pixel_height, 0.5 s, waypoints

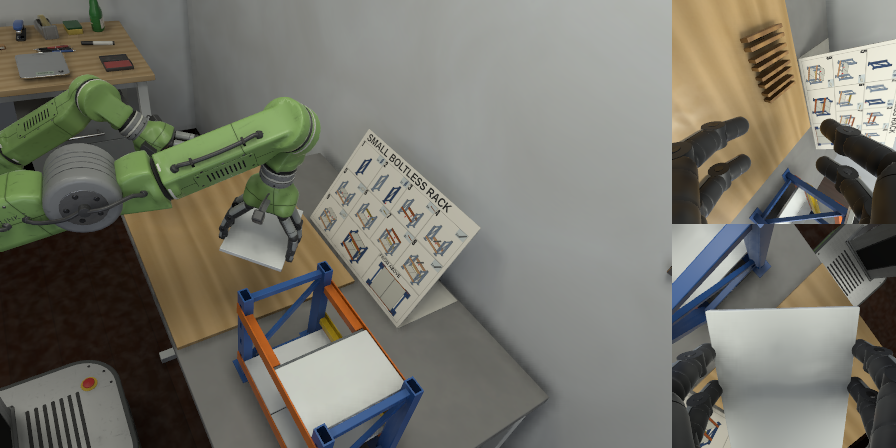R -63 620 649, -16 99 3, -97 -16 18, 113, tips 18 -65 148, 18 64 148, -18 64 148, -18 -64 148. L -238 660 893, 74 67 8, 66 -74 8, 59, tips 18 38 147, 18 -38 147, -18 -38 147, -18 38 146. Base. Camera 872, 9 65 75, 99 -13 0

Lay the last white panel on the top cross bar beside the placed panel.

R277265286490562485485t500521502i500468502m500467503r500534502 L183134226495499544500t500500500i500500500m500500500r500500500 B500500500
